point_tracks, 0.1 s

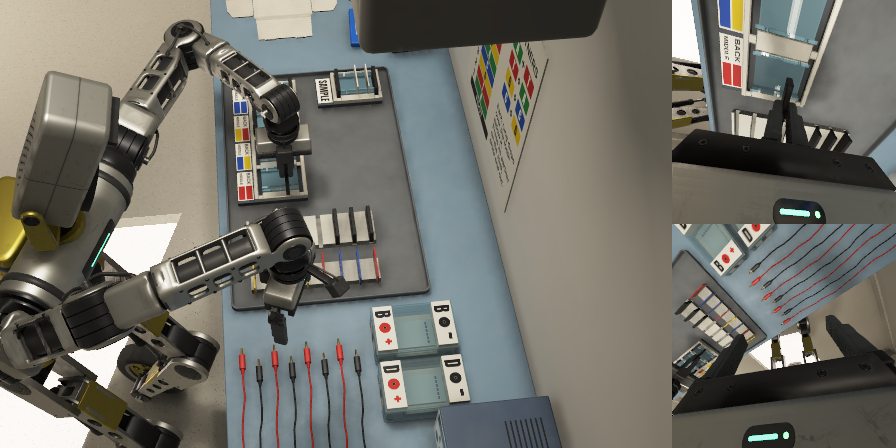R -70 132 1393, 0 56 83, -29 79 -54, 110. L -107 -114 1847, 1 57 82, 99 -9 6, 7. Base. Camera 1559, 0 -56 -83
0: (288.5, 266.0, 1.294)
1: (304.0, 271.5, 1.428)
2: (278.9, 339.6, 1.358)
10: (281.9, 132.7, 1.749)
11: (291.3, 169.0, 1.848)
12: (278.7, 170.1, 1.847)
base: (0.000, 0.000, 0.000)

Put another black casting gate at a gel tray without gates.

0: (288.6, 265.9, 1.294)
1: (304.2, 271.5, 1.428)
2: (279.0, 339.6, 1.358)
10: (269.2, 118.5, 1.773)
11: (278.6, 154.8, 1.873)
12: (266.7, 155.8, 1.871)
